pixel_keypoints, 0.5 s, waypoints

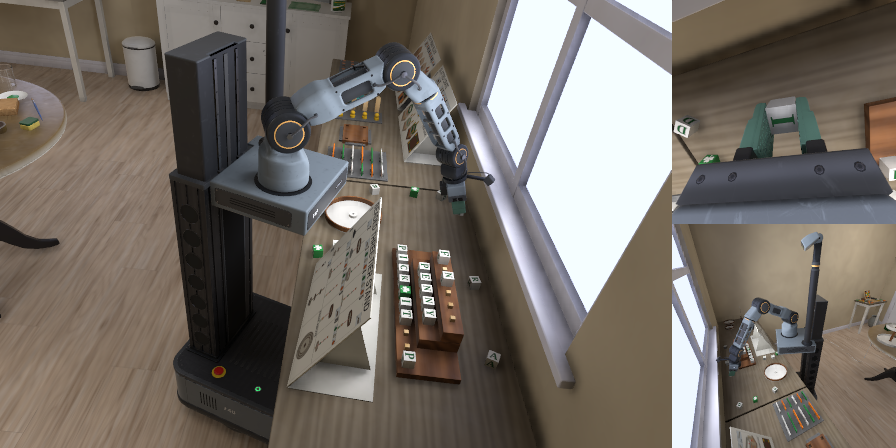R 385 -55 1550, 24 80 55, -15 59 -79, 28. Base. Camera 959, 10 -80 -60

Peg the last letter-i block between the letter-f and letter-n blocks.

R619432424623489406615495416
